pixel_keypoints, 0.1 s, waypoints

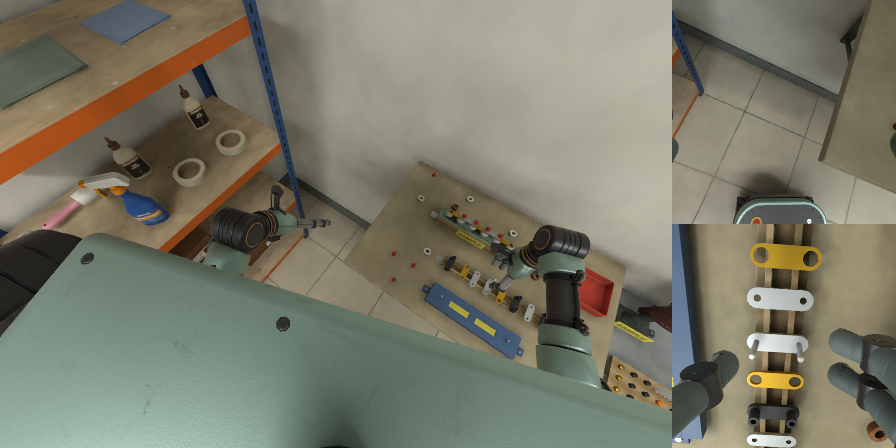R 475 150 741, 0 46 89, 50 -77 40, 54, tips 0 -37 146, 12 35 147, -12 35 147. L -97 -16 674, 34 -11 93, 93 18 -32, 126, tips 0 75 145, 12 -74 147, -12 -74 147. Base. Camera 1687, 0 -46 -89

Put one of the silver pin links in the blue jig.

R693569497658601500672572495t500500500i500500500m500500500 L438497500488497501440483500 B500500500
